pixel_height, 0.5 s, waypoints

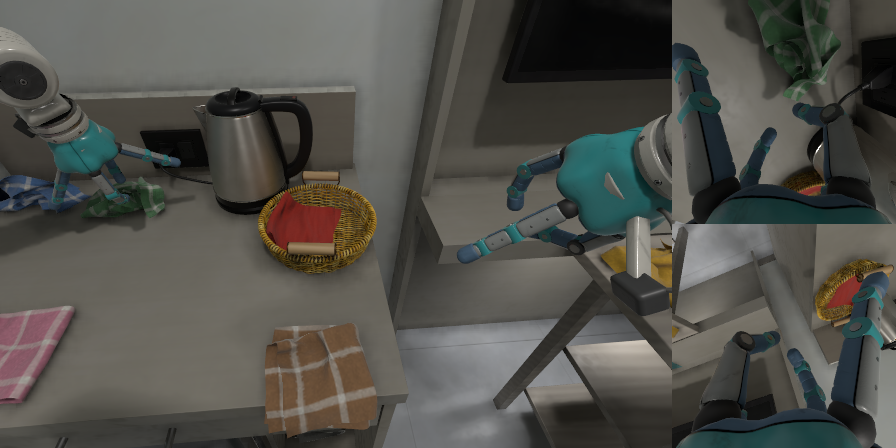R 198 213 255, -18 82 55, -49 -56 67, 16, tips 0 -15 123, 91 0 113, 0 14 123, -96 0 108. L -362 309 445, 0 96 30, -46 -26 85, 30, tips 0 22 123, 95 0 110, 0 -21 123, -96 0 109. Base. Head 13 41. Camera 530, 0 66 75, 100 0 0

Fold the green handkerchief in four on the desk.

R526214318500500500501t500499500i504500496m500501500r500500500 L125185216498522509501t500500500i502500498m500500500r500500500 B500500500 E501500
